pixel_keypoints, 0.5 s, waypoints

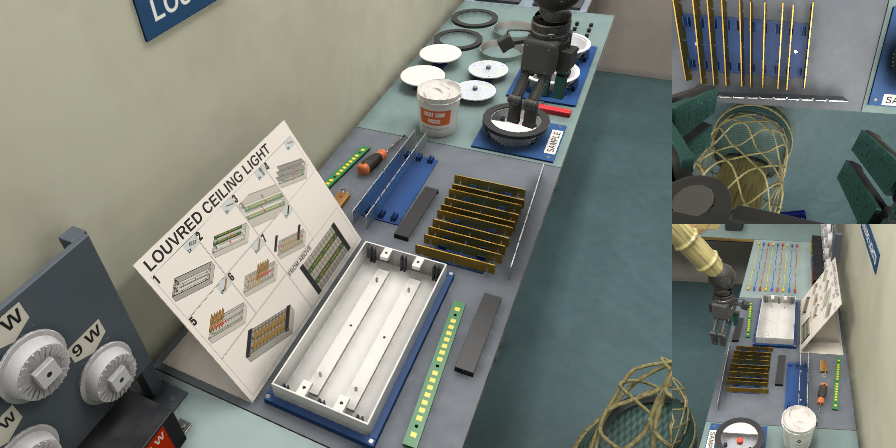R 376 -215 1054, 8 75 66, 64 -54 54, 112. Camera 812, -8 -75 -66

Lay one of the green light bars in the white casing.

R679292406660418403677357424
